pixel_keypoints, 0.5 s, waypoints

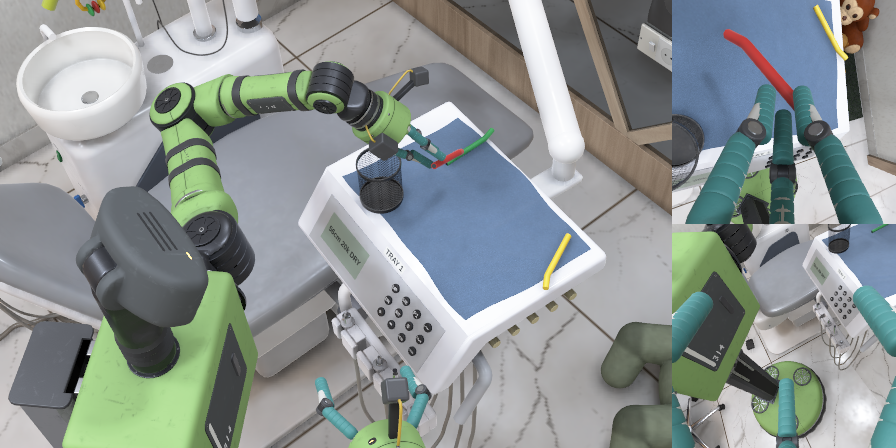R 30 199 1135, -23 -47 85, 85 -53 -6, 102. L 159 -114 1610, 73 41 54, 58 3 -81, 16. Camera 2446, -10 -60 -80

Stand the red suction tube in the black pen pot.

R553855500 L509276511563338512554350498
